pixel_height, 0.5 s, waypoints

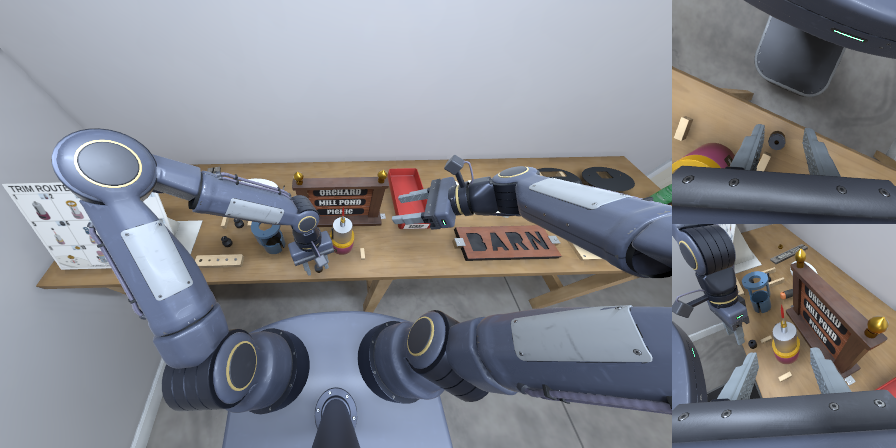R 161 441 338, -73 62 29, 37 0 93, 60. L -57 635 265, 10 98 -18, -93 3 -37, 44. Base. Head -3 56. Camera 728, 0 83 55, 100 0 0

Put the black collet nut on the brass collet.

R400208287 L318263049523563506500
